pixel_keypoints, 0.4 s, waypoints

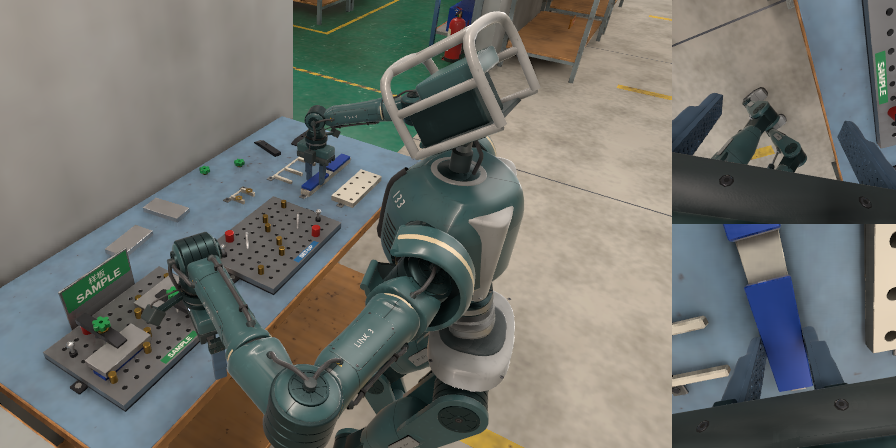R -65 -145 1711, -4 80 60, 86 33 -39, 36. L -222 215 944, -4 80 60, -46 -55 70, 110. Base. Camera 941, 5 -80 -60

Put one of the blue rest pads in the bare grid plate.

R479378497476427493482429501 L367607500363644500385722500 B500500500
